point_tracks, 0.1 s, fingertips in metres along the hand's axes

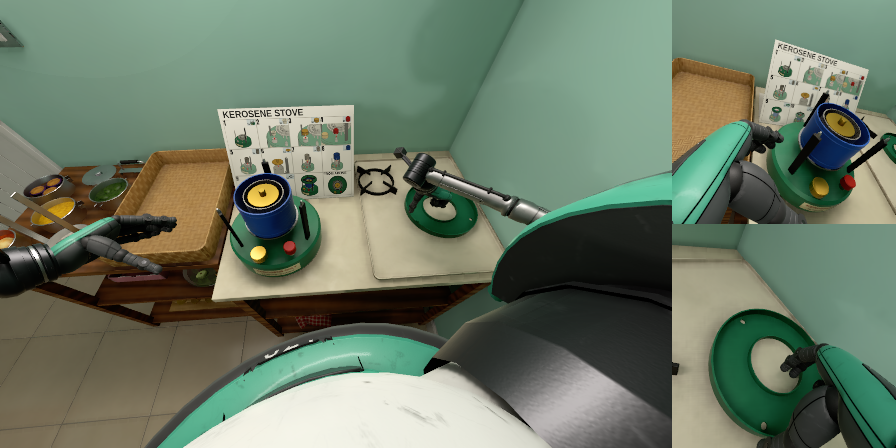R 285 -62 723, -1 57 82, 92 -33 23, 82, tips 15 -2 124, 24 95 125, 7 95 125, -10 40 66, -21 40 59. L -342 38 441, 79 23 56, 24 74 -64, 96, tips 15 12 123, 21 -106 124, 4 -106 125, -13 -107 122, -28 -104 102. Base. Head -20 54. Camera 627, 1 -57 -82
0: (437.7, 176.4, 0.624)
1: (410.2, 208.8, 0.711)
2: (436.3, 199.1, 0.735)
3 thumb: (0.015, -0.002, 0.124)
4 index: (0.024, 0.095, 0.125)
5 middle: (0.007, 0.095, 0.125)
6 ring: (-0.010, 0.040, 0.066)
7 little: (-0.021, 0.040, 0.059)
10: (73.0, 228.9, 0.373)
11: (153.2, 267.6, 0.404)
12: (168.4, 220.7, 0.478)
13 thumb: (0.015, 0.012, 0.123)
14 index: (0.021, -0.106, 0.124)
15 middle: (0.004, -0.106, 0.125)
16 ring: (-0.013, -0.107, 0.122)
17 little: (-0.028, -0.104, 0.102)
base: (0.000, 0.000, 0.000)
head: (-0.349, 0.943)

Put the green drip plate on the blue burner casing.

0: (436.5, 178.0, 0.629)
1: (409.4, 210.0, 0.717)
2: (435.4, 200.2, 0.740)
6 ring: (-0.010, 0.040, 0.065)
7 little: (-0.022, 0.040, 0.058)
10: (72.8, 228.9, 0.373)
11: (153.1, 267.6, 0.404)
12: (168.3, 220.7, 0.478)
